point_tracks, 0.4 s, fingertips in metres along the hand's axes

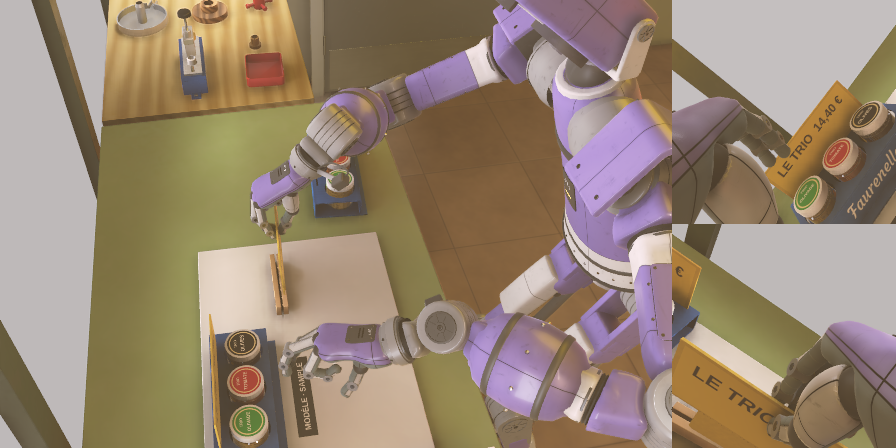R -105 9 1266, -1 70 72, -99 11 -11, 0, tips 15 40 123, 23 53 125, 6 53 125, -10 42 56. L -25 222 1037, -41 72 56, 90 42 11, 76, tips 15 -1 125, 24 -92 125, 6 -93 126, -10 -40 66. Base. Camera 1069, 1 -69 -72
0: (272.1, 177.7, 1.180)
1: (281.5, 227.5, 1.267)
2: (270.2, 228.7, 1.265)
3 thumb: (0.015, 0.040, 0.123)
4 index: (0.023, 0.053, 0.125)
5 middle: (0.006, 0.053, 0.125)
6 ring: (-0.010, 0.042, 0.056)
10: (352.5, 322.5, 0.970)
11: (347.6, 388.7, 1.042)
12: (287.9, 362.8, 1.031)
13 thumb: (0.015, -0.001, 0.125)
14 index: (0.024, -0.092, 0.125)
15 middle: (0.006, -0.093, 0.126)
16 ring: (-0.010, -0.040, 0.066)
base: (0.000, 0.000, 0.000)

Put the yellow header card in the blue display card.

0: (285.1, 132.3, 1.237)
1: (293.6, 182.7, 1.324)
2: (282.8, 183.7, 1.322)
3 thumb: (0.017, 0.055, 0.117)
4 index: (0.022, 0.046, 0.122)
5 middle: (0.005, 0.045, 0.121)
10: (352.9, 321.7, 0.970)
11: (348.0, 388.0, 1.043)
12: (288.1, 362.0, 1.032)
16 ring: (-0.010, -0.040, 0.065)
